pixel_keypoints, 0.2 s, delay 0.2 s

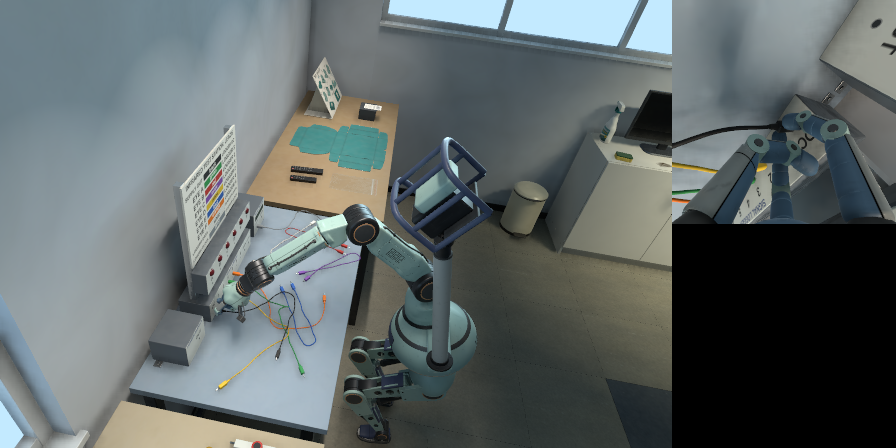R -394 292 1516, -62 54 56, -76 -58 -29, 17, tips 0 27 107, 12 -1 143, -10 -1 142. Base. Camera 1236, 10 -79 -61

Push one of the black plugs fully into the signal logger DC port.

R400607492387628499381624501t500500500i488502496m511502496
